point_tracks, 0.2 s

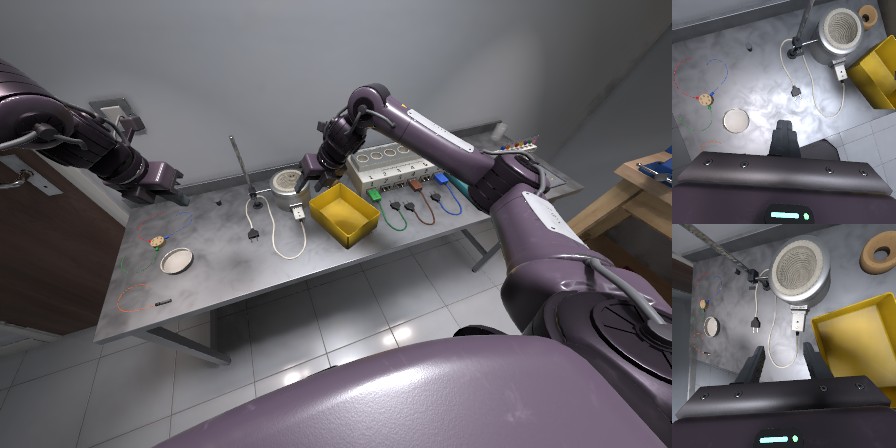R -79 -103 639, -49 42 76, 80 -13 59, 54. L -353 -54 513, 9 33 94, 100 1 -10, 0. Camera 1453, 0 -62 -78
0: (326.9, 160.4, 0.547)
1: (295.5, 187.4, 0.617)
2: (318.2, 186.4, 0.661)
10: (131.8, 171.0, 0.400)
11: (185.2, 199.5, 0.512)
12: (177.1, 199.5, 0.514)

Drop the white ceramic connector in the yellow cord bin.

0: (313.9, 168.9, 0.552)
1: (289.1, 196.4, 0.632)
2: (313.2, 193.7, 0.668)
10: (131.8, 171.2, 0.400)
11: (185.2, 199.7, 0.512)
12: (177.1, 199.6, 0.514)
